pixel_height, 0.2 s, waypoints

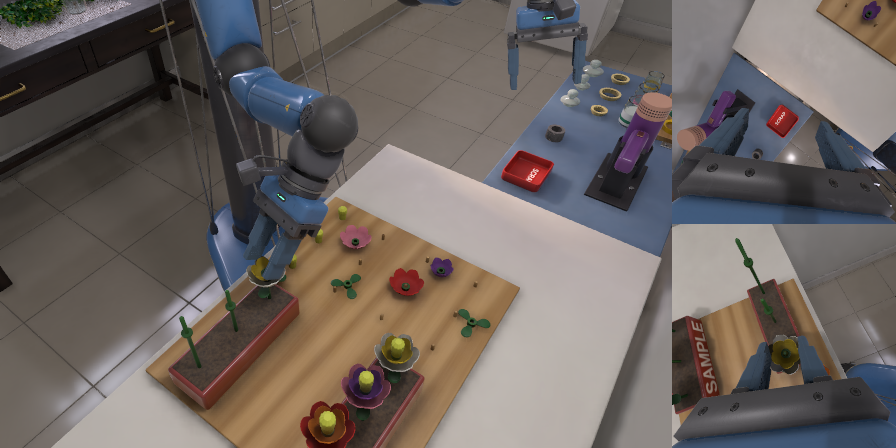R -105 567 488, -43 82 -37, -65 0 76, 39. L 374 458 825, 18 95 -25, -96 23 19, 94. Base. Camera 711, 0 71 71, 100 0 0

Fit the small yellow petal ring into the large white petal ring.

R263260143500500500515 L544077253 B500500500
